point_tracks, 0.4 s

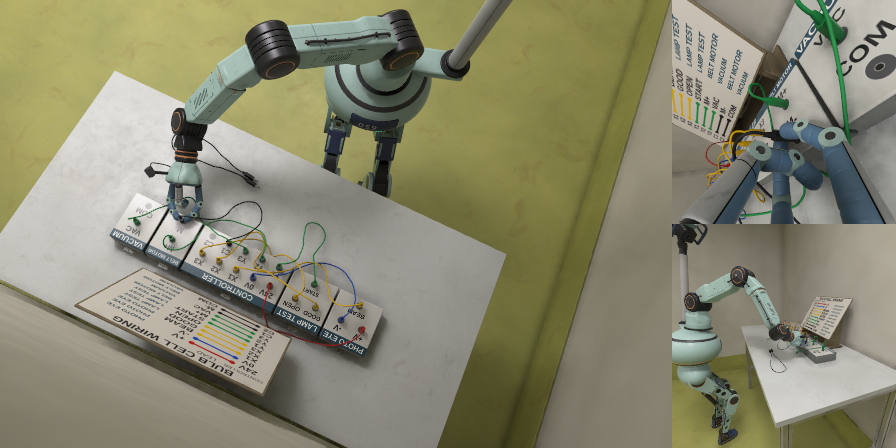R -417 -18 1493, -13 98 14, 6 -13 99, 18, tips 0 28 101, 7 -1 142, -14 3 144. Base. Camera 1531, 11 -30 -95
0: (183.9, 171.9, 1.476)
1: (177.3, 217.3, 1.474)
2: (182.0, 215.6, 1.512)
3: (0.000, 0.028, 0.101)
4: (0.007, -0.001, 0.142)
5: (-0.014, 0.003, 0.144)
base: (0.000, 0.000, 0.000)

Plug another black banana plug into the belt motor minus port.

0: (184.0, 172.3, 1.478)
1: (177.4, 217.6, 1.475)
2: (182.2, 215.9, 1.514)
3: (0.000, 0.028, 0.100)
4: (0.013, 0.003, 0.142)
5: (-0.020, 0.007, 0.143)
